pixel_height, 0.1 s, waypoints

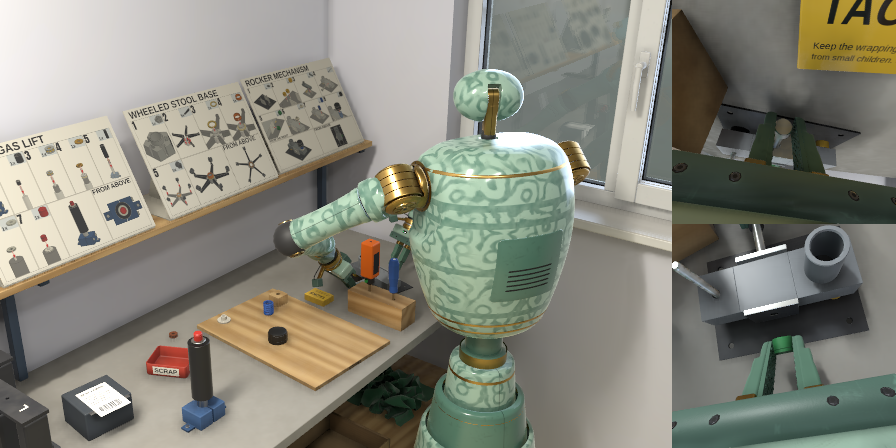R 191 1121 2309, -42 85 -32, -60 0 80, 20. L 48 1135 2192, 45 81 36, -62 -1 79, 19. Base. Camera 1164, 0 39 92, 100 0 0

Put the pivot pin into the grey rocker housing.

R394263043500500500489 L356282029500501500491 B500500499
